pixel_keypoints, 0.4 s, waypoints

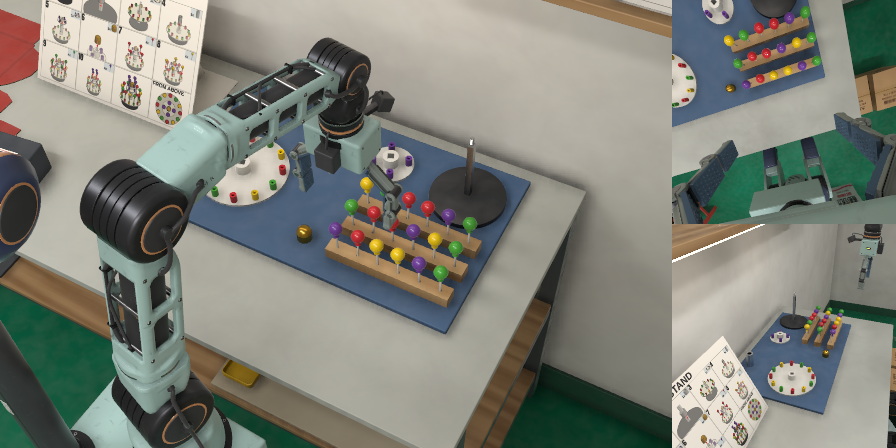R 18 -30 1442, 6 62 78, 84 39 -37, 138. Base. Camera 1421, -6 -62 -78

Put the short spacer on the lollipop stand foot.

R507392500 B494544518
